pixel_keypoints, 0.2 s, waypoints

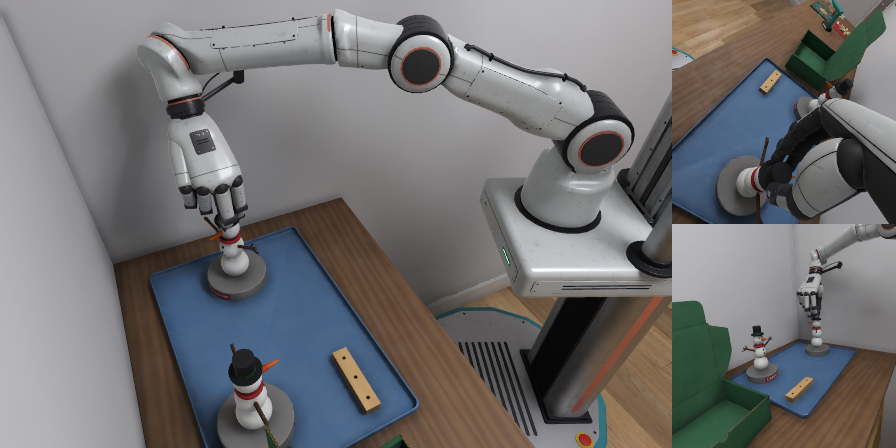R -218 -31 924, -9 63 77, 48 71 -52, 24, tips 20 44 177, 34 89 178, 9 88 178, -13 57 85, -30 57 77. Base. Camera 814, 1 -74 -67

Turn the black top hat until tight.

R379409498388466497390483503t502514496i499494498m500495498r499501497l500501497 B500500500
